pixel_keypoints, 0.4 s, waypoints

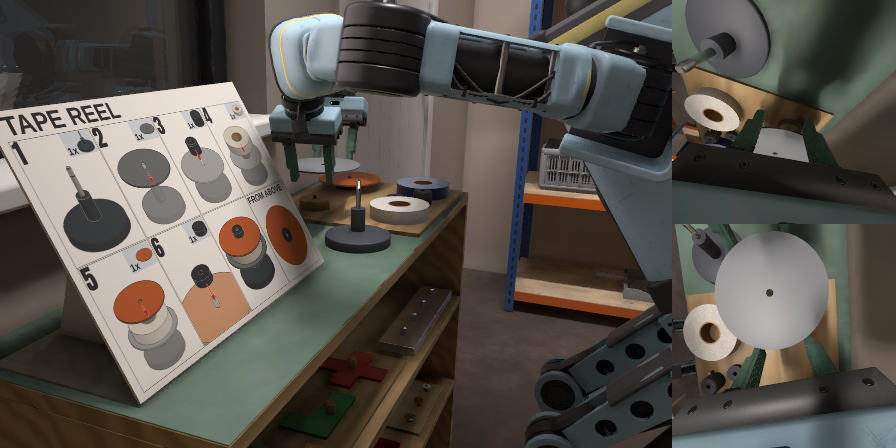R -6 -124 1246, -10 99 -5, -96 -8 25, 53. L -41 -86 1114, 8 81 58, -96 -8 25, 53. Base. Camera 339, 1 -96 -29

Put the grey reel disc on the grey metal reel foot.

R519293415533393416496391411 L497310396480413401523416406 B500500500
